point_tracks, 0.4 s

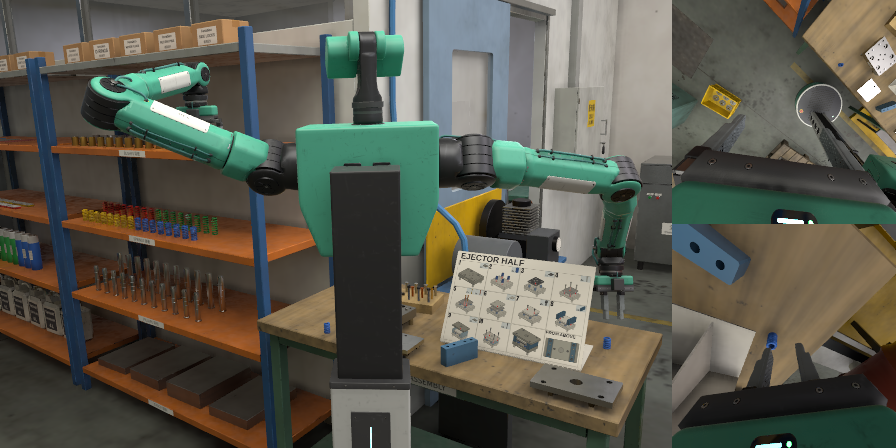R 846 279 1752, 0 100 -8, 100 0 2, 33. L -398 -221 1678, 4 98 21, 99 -2 -10, 110. Base. Camera 773, -4 -98 -22
0: (610.5, 275.0, 1.761)
1: (603.5, 314.5, 1.752)
2: (620.7, 314.4, 1.753)
10: (195.3, 105.6, 1.652)
11: (220.7, 146.8, 1.671)
12: (177.5, 148.1, 1.685)
base: (0.000, 0.000, 0.000)

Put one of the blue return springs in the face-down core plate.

0: (597.9, 283.1, 1.785)
1: (591.8, 322.2, 1.766)
2: (609.9, 322.3, 1.761)
10: (195.3, 105.7, 1.653)
11: (220.6, 146.8, 1.672)
12: (177.5, 148.1, 1.685)
